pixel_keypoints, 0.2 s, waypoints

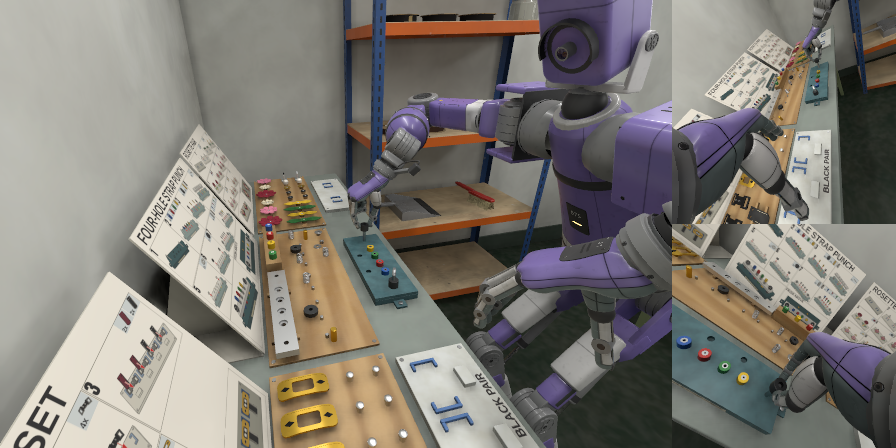R 73 -2 914, 2 89 45, -97 12 -20, 8, tips 15 30 124, 16 61 125, 6 44 64, -10 43 56. L 235 122 391, 2 89 45, 75 28 -60, 96, tips 15 12 123, 21 -106 124, 4 -106 125, -13 -107 122. Base. Camera 478, -3 -89 -45

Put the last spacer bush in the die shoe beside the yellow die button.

R527437503530499502522500503t501511497i502489497m500500500r500499500 B500500500
